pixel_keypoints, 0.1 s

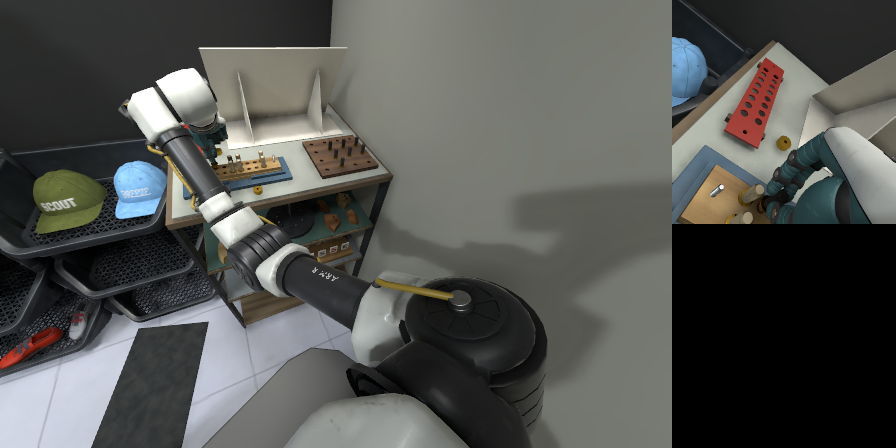R -331 -181 601, -12 60 79, -38 -76 52, 4, tips 15 38 125, 24 56 126, 7 58 125, -10 41 60, -21 41 54. Base. Head -46 45. Camera 456, 9 -64 -76

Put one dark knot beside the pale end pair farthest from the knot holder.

R359335510377403512376398505t501505498i500497499m500497499r500500500l501499501 B500500500
